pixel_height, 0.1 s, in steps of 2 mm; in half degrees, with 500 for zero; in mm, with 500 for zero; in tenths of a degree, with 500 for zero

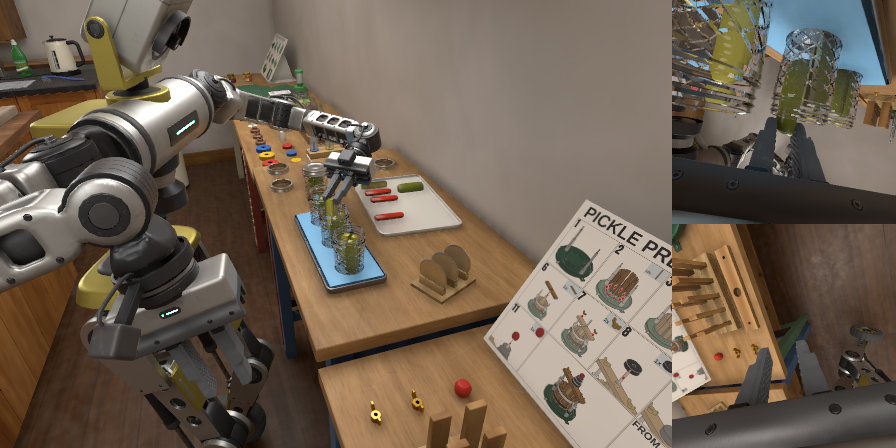R -125 352 303, 29 96 -4, -94 28 -20, 28. L -23 433 869, -44 37 -82, 88 0 -47, 17. Base. Camera 1413, -2 50 87, 100 3 0

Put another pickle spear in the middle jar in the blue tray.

R224375531 L331196490500500500498 B500500500
